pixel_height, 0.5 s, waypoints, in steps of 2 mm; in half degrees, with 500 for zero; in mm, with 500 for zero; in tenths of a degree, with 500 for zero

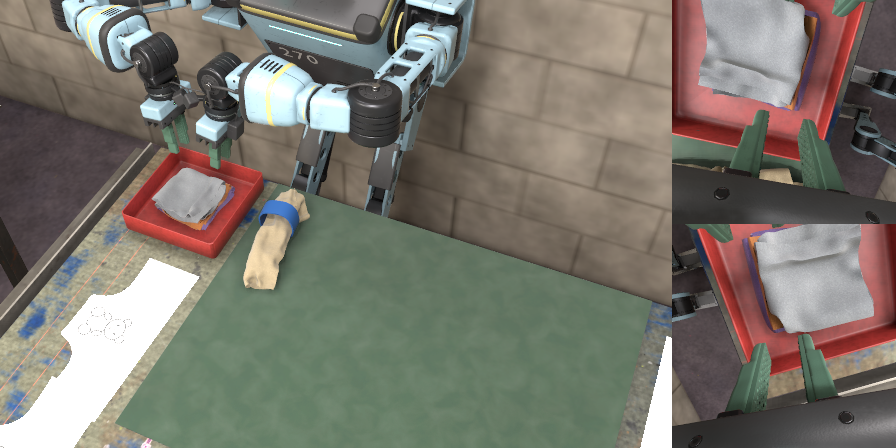R -370 1189 1271, 7 99 -14, -46 -10 -88, 26. L -278 1190 1225, -15 99 -3, 44 9 89, 28. Base. Camera 2158, -3 75 66, 100 3 0

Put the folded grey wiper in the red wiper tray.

R163122507507500498524 L237148505507500496523 B500500500
